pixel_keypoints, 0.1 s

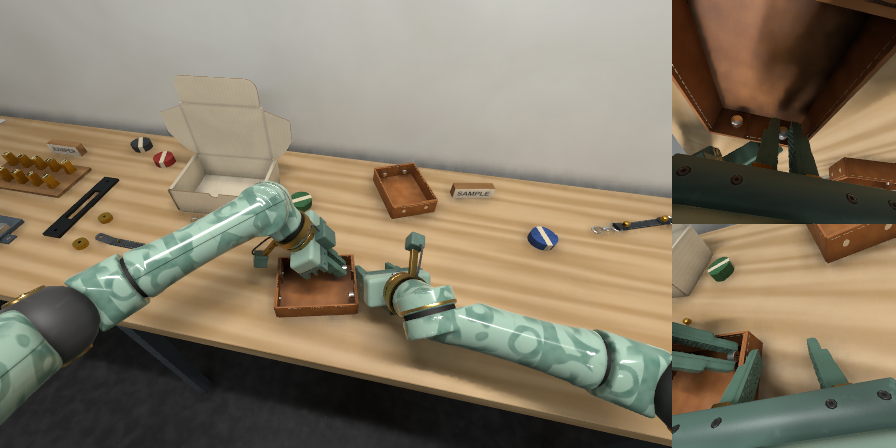R 77 93 622, -24 -13 96, 97 -7 23, 54. L 6 86 615, 56 53 64, -5 -75 66, 12. Base. Head 0 48. Camera 1330, 0 -67 -74

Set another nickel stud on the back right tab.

R563598500 L468519506505558500505571512 B500500500
